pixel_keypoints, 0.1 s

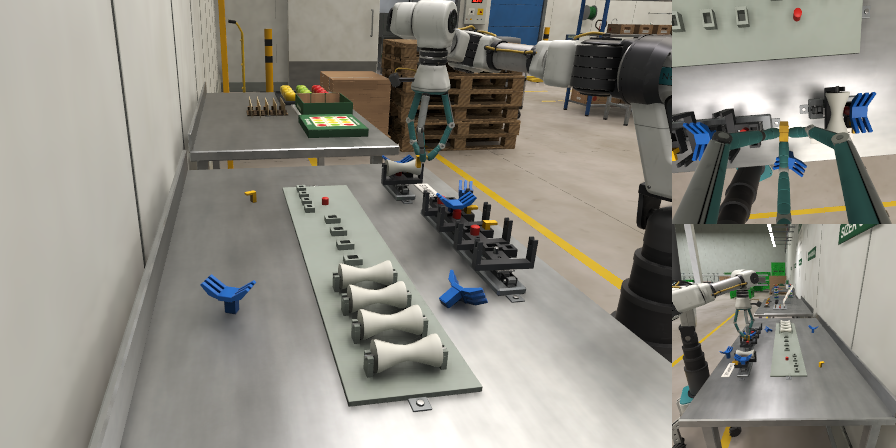R 204 -157 1241, -2 92 39, 40 -35 84, 11, tips 0 -13 199, 11 6 199, -9 5 199. Base. Camera 438, 2 -93 -37

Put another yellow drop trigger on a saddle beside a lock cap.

R619341472612422476614419469t500507498i490493496m509495496 B500500500
